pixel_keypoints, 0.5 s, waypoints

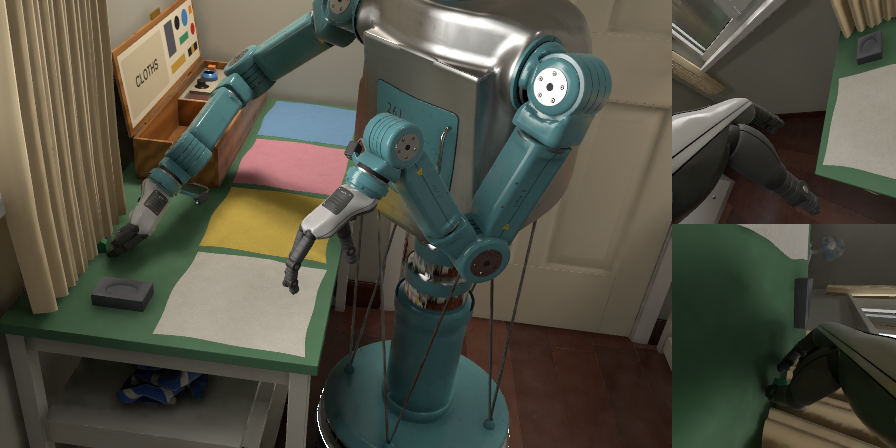R -418 41 1345, -76 57 32, 4 52 -85, 12, tips 15 28 124, 15 66 126, 6 43 74. L -21 68 1074, -7 85 52, 77 -28 57, 96, tips 15 12 123, 21 -106 124, 4 -106 125. Base. Camera 1493, 7 -85 -52

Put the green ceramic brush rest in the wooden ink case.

R314476501273525499270536503t500500501i499500499m500500500 L490463500514548500454584500 B500500500
